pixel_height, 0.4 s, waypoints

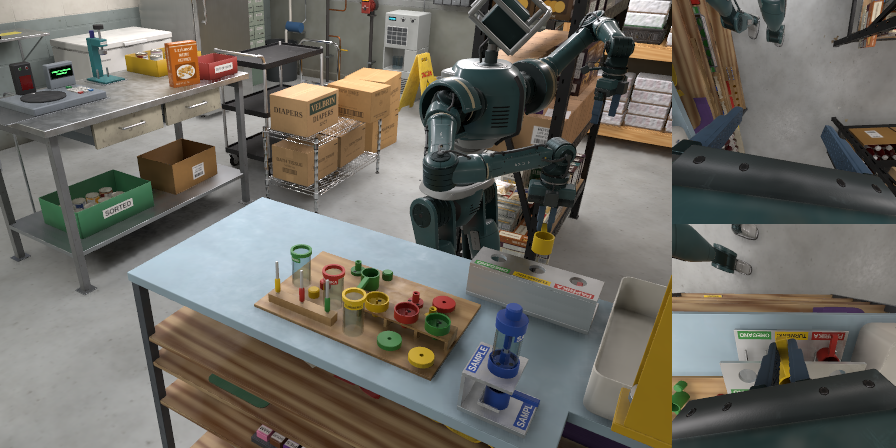R 562 692 1307, 0 100 -2, 95 0 -32, 13. L 845 510 1707, 0 100 0, 74 0 67, 110. Base. Camera 861, 1 47 88, 100 -1 0

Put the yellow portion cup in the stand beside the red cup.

R551245104500527500497 L603115352500501500500 B501500500
